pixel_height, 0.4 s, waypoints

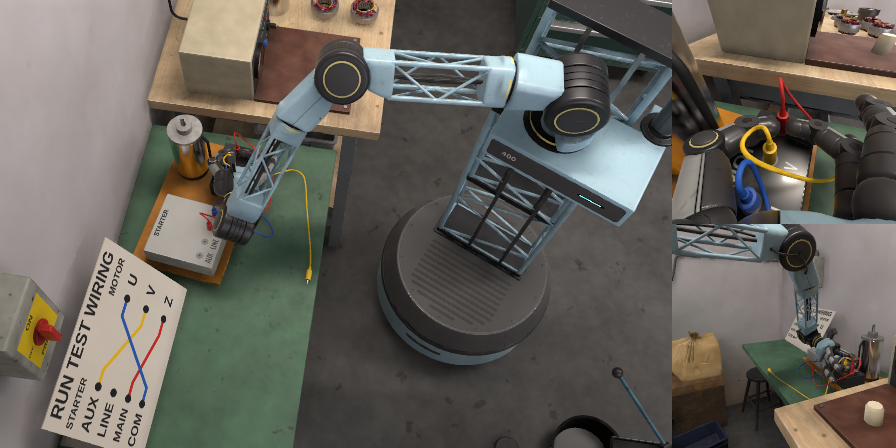R -159 1595 989, -4 32 95, 100 -2 5, 5, tips 0 -17 159, 30 95 176, 0 12 161, -30 94 177. Base. Camera 1690, 6 90 44, 100 -6 0

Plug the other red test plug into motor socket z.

R238153084500500500495t500515490i500499501m500477485r500501500 B500500499
